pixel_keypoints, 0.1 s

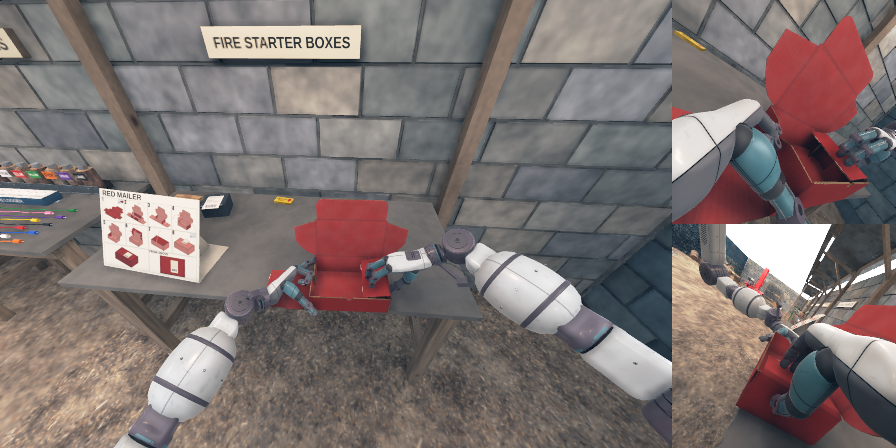R 149 194 717, -42 70 57, -91 -34 -25, 52, tips 21 22 153, 29 93 154, 5 96 154. L -56 210 761, 95 26 14, -8 69 -72, 119, tips 22 36 142, 30 -52 80, 6 -178 138. Base. Camera 1457, 0 -78 -62

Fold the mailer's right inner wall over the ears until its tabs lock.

R565559508552596504536589510t501507499i500497499m501496500 L448578502480619501485565501t495502498i500500500m500512509 B500500500
